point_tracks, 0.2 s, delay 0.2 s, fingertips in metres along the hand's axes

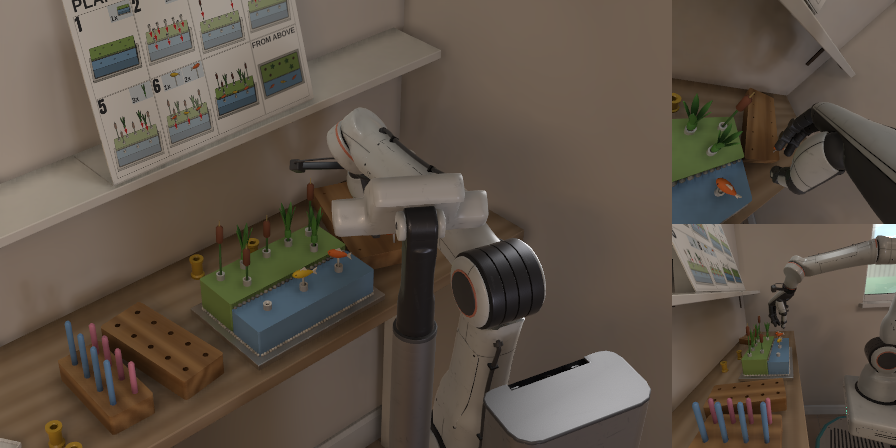R 72 -10 2008, 14 78 60, 15 -62 77, 29, tips 21 41 177, 34 91 178, 9 92 178, -14 57 94, -31 55 85. Base. Camera 1292, 0 -81 -58
0: (367.1, 162.6, 1.936)
1: (373.8, 225.8, 1.989)
2: (377.0, 209.0, 2.027)
3 thumb: (0.021, 0.041, 0.177)
4 index: (0.034, 0.091, 0.178)
5 middle: (0.009, 0.092, 0.178)
6 ring: (-0.014, 0.057, 0.094)
7 little: (-0.031, 0.055, 0.085)
base: (0.000, 0.000, 0.000)

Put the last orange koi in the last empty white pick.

0: (384.4, 161.3, 1.997)
1: (391.6, 222.1, 2.052)
2: (392.2, 205.6, 2.090)
4 index: (0.034, 0.092, 0.178)
7 little: (-0.031, 0.056, 0.085)
